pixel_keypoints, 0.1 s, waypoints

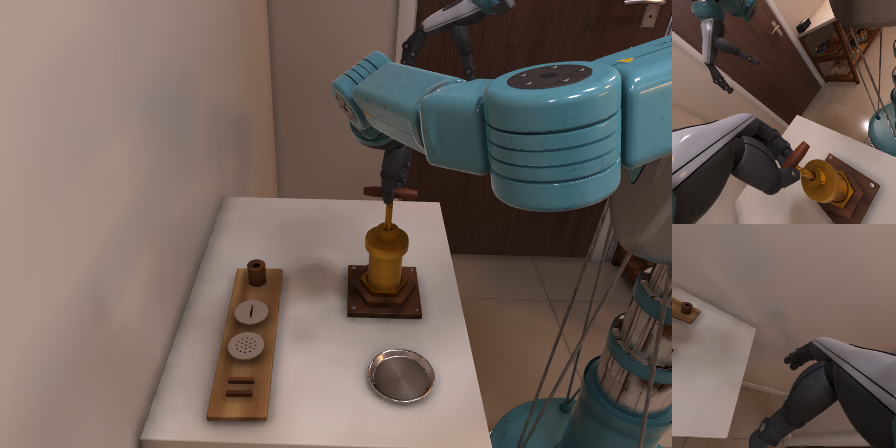R 179 -264 1006, -1 81 58, -90 -26 35, 96, tips 15 -13 123, 21 106 124, 4 106 125. L 81 -50 850, -2 81 59, -32 55 -77, 10, tips 16 -33 124, 23 -59 125, 8 -56 125. Base. Camera 657, 1 -81 -58

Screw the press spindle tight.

R608170500t500501500 L560337498548449510559446489t501478492i498512496m498511495 B500500500
